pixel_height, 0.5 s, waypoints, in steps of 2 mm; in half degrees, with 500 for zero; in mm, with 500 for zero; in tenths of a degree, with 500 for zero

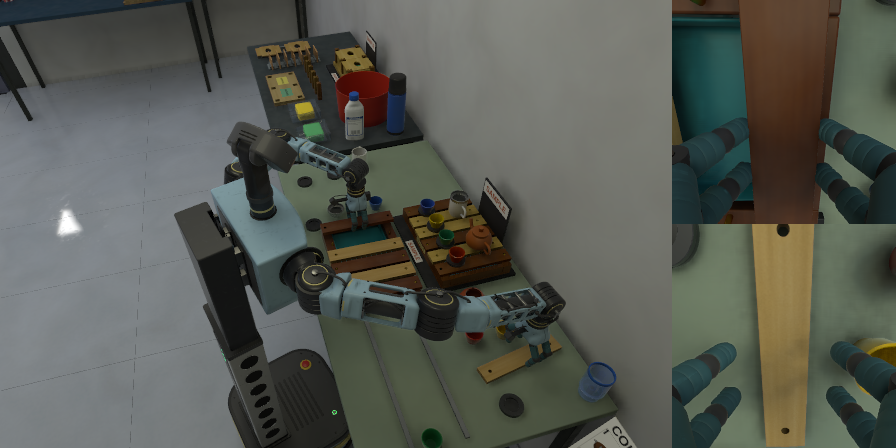R 468 1172 695, 0 100 0, -40 0 92, 65, tips 19 -41 131, 19 40 131, -19 40 131, -19 -41 131. L 23 1153 1200, 0 100 0, -22 0 97, 42, tips 19 29 130, 19 -30 131, -19 -29 131, -19 29 131. Base. Camera 2072, -3 70 72, 100 4 0

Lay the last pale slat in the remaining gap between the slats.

R523347450500500500499t500500500i500500500m500500500r500500500 L356221456500500500485t500492498i500514497m500513497r500486497 B500500500
